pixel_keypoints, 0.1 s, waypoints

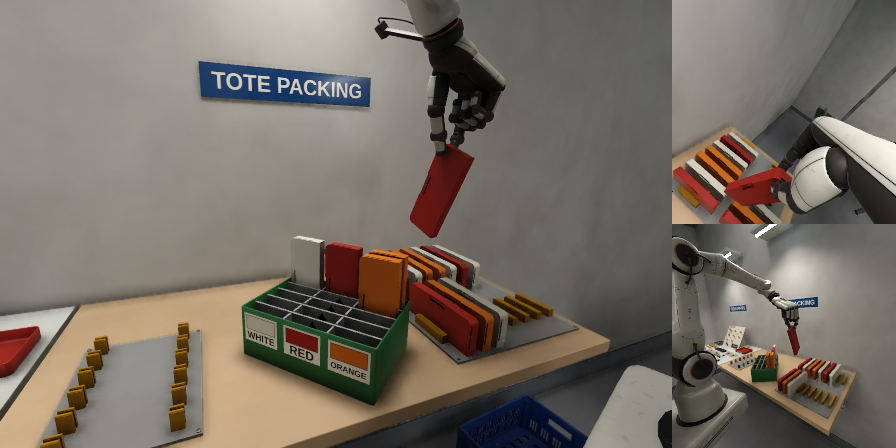R 228 -160 675, -3 93 38, 85 -17 49, 4, tips 22 48 177, 22 84 179, 10 64 89, -14 61 80, -31 59 73. Base. Camera 395, 2 -97 -24

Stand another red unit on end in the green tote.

R608277494598374492603374488t504527491i504473490m500500500r500500500l501499501 B500500500
